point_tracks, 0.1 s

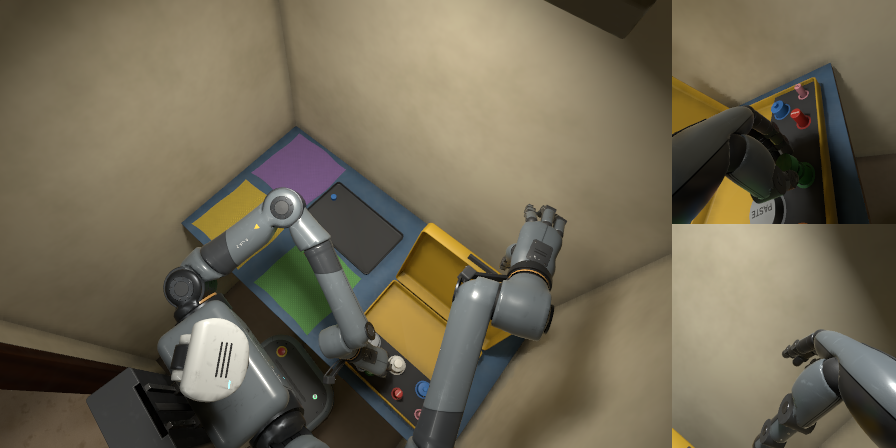R 353 28 754, 24 0 97, 46 -88 -11, 96, tips 17 -13 122, 29 106 123, 6 107 125, -18 107 121. L 98 404 1108, 0 42 91, -97 -23 11, 18, tips 17 -30 123, 25 -64 124, 6 -65 124, -14 -42 56. Camera 1261, 0 -42 -91
0: (535.3, 239.8, 0.638)
1: (504.0, 263.8, 0.761)
2: (535.2, 210.7, 0.748)
3: (0.017, -0.013, 0.122)
4: (0.029, 0.106, 0.123)
5: (0.006, 0.107, 0.125)
6: (-0.018, 0.107, 0.121)
10: (373.6, 362.2, 1.000)
11: (363.4, 364.7, 1.110)
12: (376.6, 368.5, 1.106)
13: (0.017, -0.030, 0.123)
14: (0.025, -0.064, 0.124)
15: (0.006, -0.065, 0.124)
16: (-0.014, -0.042, 0.056)

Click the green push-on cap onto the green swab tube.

0: (535.3, 239.7, 0.638)
1: (504.0, 263.8, 0.761)
2: (535.2, 210.7, 0.748)
4: (0.029, 0.106, 0.124)
10: (373.8, 362.3, 1.000)
11: (365.8, 365.3, 1.110)
12: (373.9, 367.6, 1.108)
13: (0.021, -0.060, 0.111)
14: (0.024, -0.048, 0.118)
15: (0.006, -0.049, 0.117)
16: (-0.013, -0.042, 0.056)
